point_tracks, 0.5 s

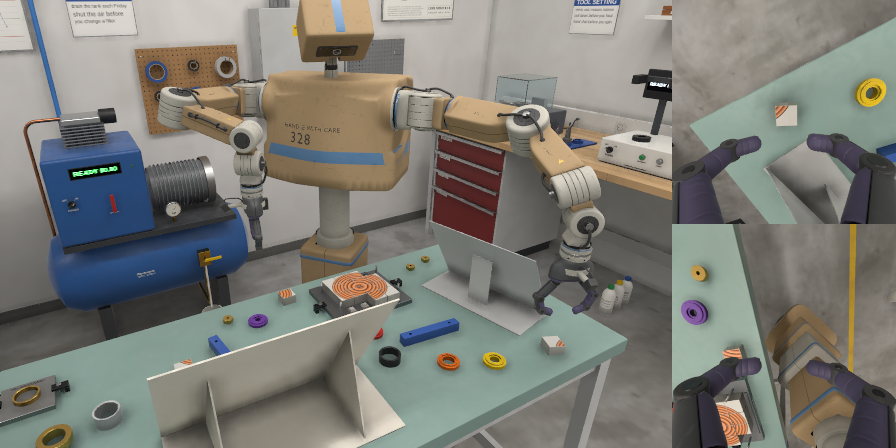R -223 56 1324, 1 91 41, -29 -39 87, 46, tips 0 -31 130, 0 31 131. L 506 203 1060, 2 91 41, -100 5 -7, 46, tips 0 32 130, 0 -31 131. Base. Camera 728, -1 -91 -41
0: (252.0, 203.3, 1.275)
1: (257.4, 248.2, 1.296)
2: (253.9, 238.1, 1.353)
3: (0.000, -0.031, 0.130)
4: (0.000, 0.031, 0.131)
10: (570.7, 266.7, 1.010)
11: (546.3, 314.3, 1.057)
12: (574.8, 312.5, 1.062)
13: (0.000, 0.032, 0.130)
14: (0.000, -0.031, 0.131)
base: (0.000, 0.000, 0.000)

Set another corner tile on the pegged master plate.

0: (251.9, 203.3, 1.275)
1: (257.3, 248.2, 1.296)
2: (253.8, 238.1, 1.353)
4: (0.000, 0.032, 0.131)
10: (567.4, 274.9, 1.020)
11: (543.3, 321.8, 1.067)
12: (571.6, 319.9, 1.071)
14: (0.000, -0.032, 0.131)
base: (0.000, 0.000, -0.001)
